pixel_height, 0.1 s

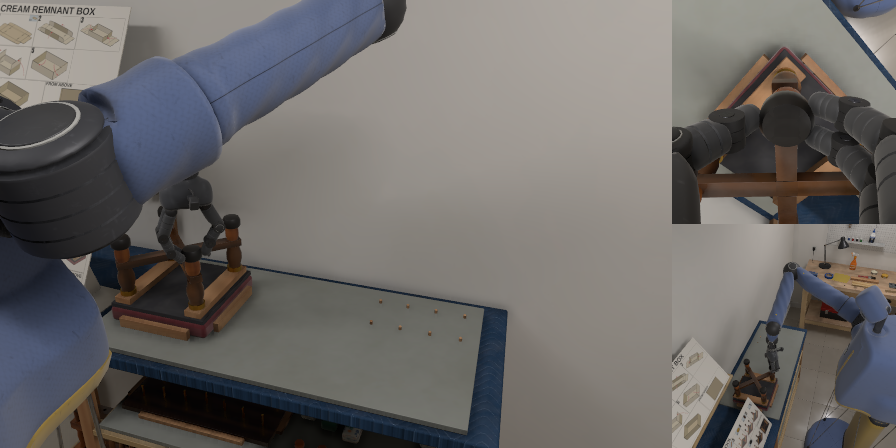R -316 571 1106, -1 100 1, -92 0 -38, 36, tips 0 -30 176, 15 29 177, -15 29 178. Base. Camera 801, 0 41 91, 100 -1 0

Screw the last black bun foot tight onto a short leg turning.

R192249230501548499485t500514496i500491498m500489498 B500500500
